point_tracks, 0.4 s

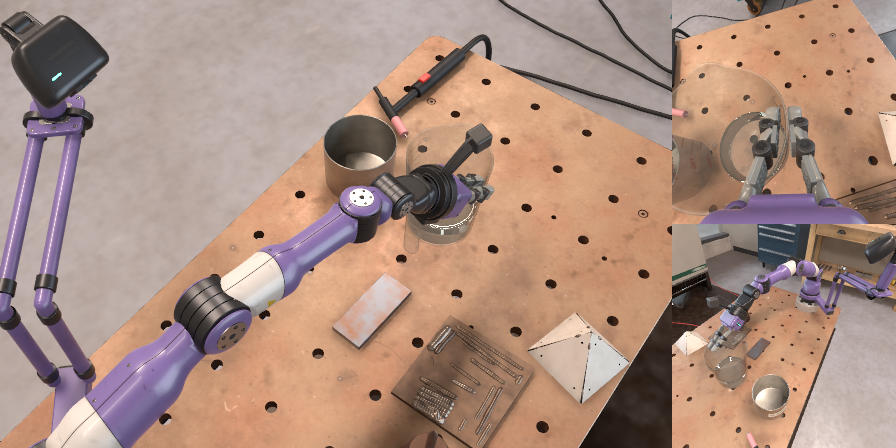R 195 -49 1067, 63 -8 77, 61 67 -42, 7. Camera 1001, -1 -58 -82
0: (431.3, 191.2, 0.974)
1: (471.6, 180.3, 1.073)
2: (485.2, 193.3, 1.062)

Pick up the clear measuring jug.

0: (427.2, 196.9, 0.961)
1: (450.3, 178.6, 1.069)
2: (463.1, 186.0, 1.063)
